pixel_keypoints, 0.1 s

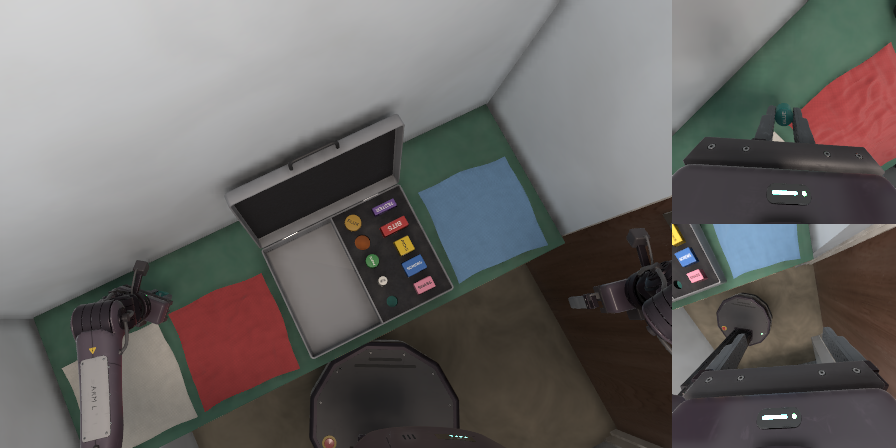R 501 131 969, 0 18 98, 97 -24 4, 110. L -408 170 1211, 7 -2 100, 94 33 -6, 24. Base. Camera 2110, 0 -18 -98

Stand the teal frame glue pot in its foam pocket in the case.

R804598500 L309620481339611483324602482 B500500500
